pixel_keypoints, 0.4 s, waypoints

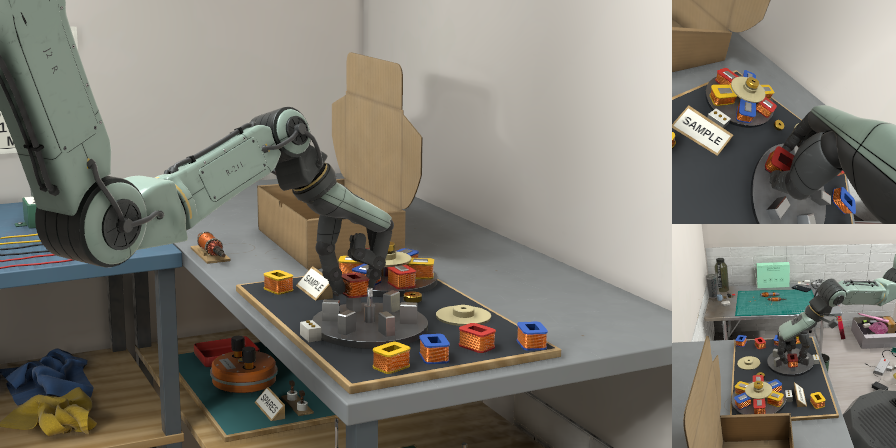R 27 85 1595, 0 97 25, 92 -10 37, 16, tips 20 32 148, 20 79 150, 8 55 75, -13 52 67. Camera 550, 0 -97 -25

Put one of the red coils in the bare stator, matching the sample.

R518479502511596503523594500t502517496i502485496m500499501r500499501
